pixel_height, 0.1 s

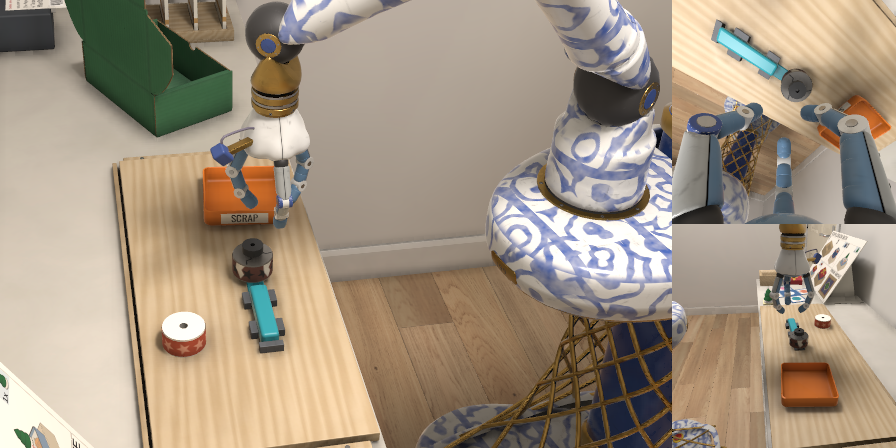R -40 872 1224, 1 100 0, -26 0 97, 48, tips 0 -36 146, 26 15 146, -26 15 146. Base. Camera 1019, 3 59 80, 100 -5 0

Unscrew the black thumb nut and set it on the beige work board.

R264203142500556501481t500507498i488493496m512493496 B500500500
